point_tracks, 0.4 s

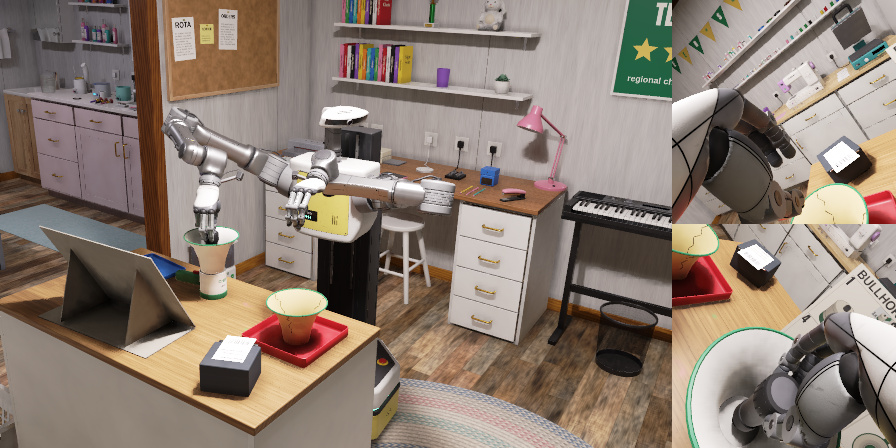R -380 32 1920, -4 94 34, -8 33 -94, 34, tips 15 26 134, 25 77 135, 6 75 134, -11 46 60. L -112 -2 1750, -18 97 -16, 25 20 95, 32, tips 15 -26 134, 25 -75 135, 7 -75 135, -11 -76 131. Base. Camera 881, 3 -94 -33
0: (208.6, 195.9, 1.880)
1: (212.2, 230.6, 1.945)
2: (207.5, 236.8, 1.895)
3: (0.015, 0.026, 0.134)
4: (0.025, 0.077, 0.135)
5: (0.006, 0.075, 0.134)
6: (-0.011, 0.046, 0.060)
10: (302.7, 180.7, 1.769)
11: (297.4, 224.1, 1.775)
12: (291.5, 220.2, 1.725)
13: (0.015, -0.026, 0.134)
14: (0.025, -0.075, 0.135)
15: (0.007, -0.075, 0.135)
16: (-0.011, -0.076, 0.131)
base: (0.000, 0.000, 0.000)

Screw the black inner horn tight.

0: (208.9, 202.6, 1.887)
1: (211.8, 237.7, 1.945)
2: (208.4, 242.3, 1.909)
3: (0.025, 0.066, 0.118)
4: (0.023, 0.056, 0.129)
5: (0.005, 0.054, 0.125)
10: (302.8, 180.6, 1.769)
11: (297.5, 224.1, 1.775)
12: (291.6, 220.2, 1.725)
13: (0.014, -0.026, 0.134)
